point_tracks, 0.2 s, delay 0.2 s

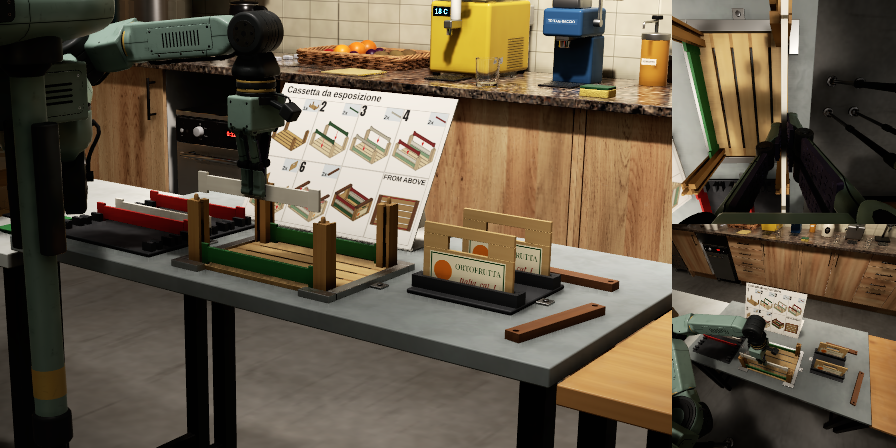R -129 -64 1826, -1 97 23, -61 18 -77, 5. Base. Camera 522, 1 -97 -24
0: (255.4, 110.6, 1.798)
1: (261.1, 182.7, 1.836)
2: (250.9, 185.0, 1.816)
base: (0.000, 0.000, 0.000)

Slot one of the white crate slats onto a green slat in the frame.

0: (255.0, 121.4, 1.800)
1: (259.6, 193.2, 1.837)
2: (251.6, 195.3, 1.822)
